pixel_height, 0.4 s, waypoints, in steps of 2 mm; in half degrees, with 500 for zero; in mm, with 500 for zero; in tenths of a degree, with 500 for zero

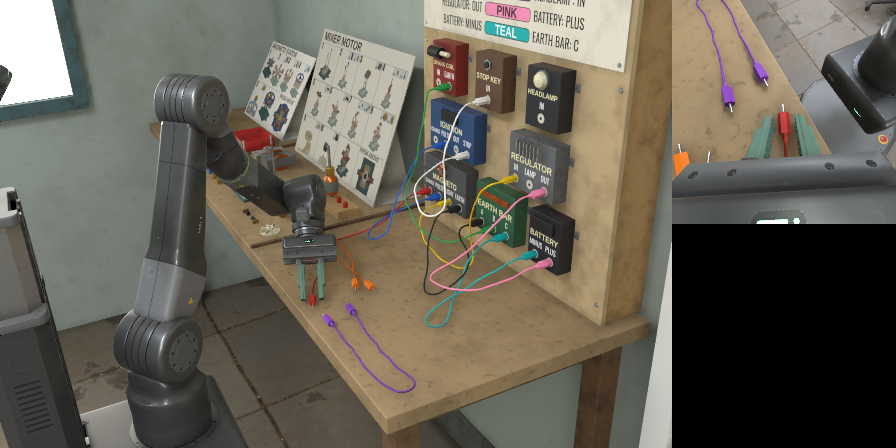R -92 725 1230, 3 70 -71, -100 -1 -4, 26. Base. Camera 1541, -3 42 91, 100 6 0

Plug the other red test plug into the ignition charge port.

R311293408500500500474 B500500500
